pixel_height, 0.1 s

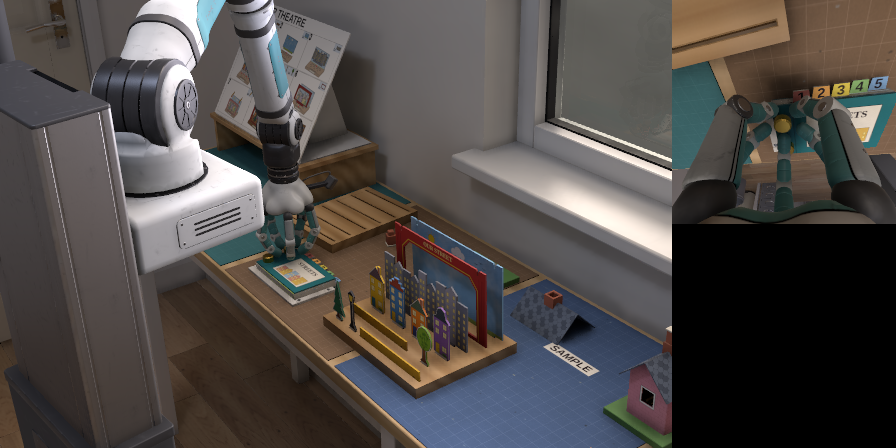R -140 892 1687, 0 100 0, -48 0 -88, 33, tips 0 -25 146, 23 -8 146, 14 20 146, -14 20 146, -23 -8 146. Base. Camera 929, -2 45 89, 100 5 0

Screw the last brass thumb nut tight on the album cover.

R288246038500500500493t500504500i496502500m497496500r502497500l503501500
